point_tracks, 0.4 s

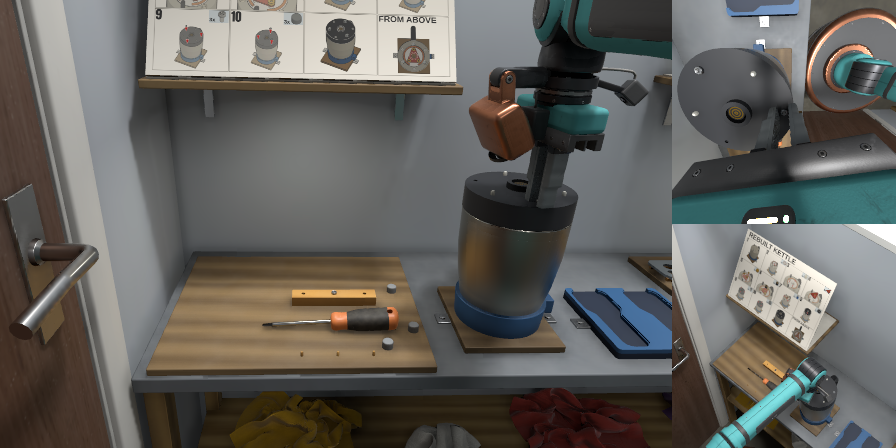R 266 -38 628, -3 91 41, 25 40 -88, 15. Base. Camera 451, 3 -91 -41
0: (559.9, 100.5, 0.579)
1: (531.6, 189.6, 0.643)
2: (548.3, 198.9, 0.612)
base: (0.000, 0.000, 0.000)

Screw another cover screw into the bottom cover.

0: (559.6, 100.4, 0.579)
1: (534.7, 191.5, 0.636)
2: (544.5, 196.8, 0.619)
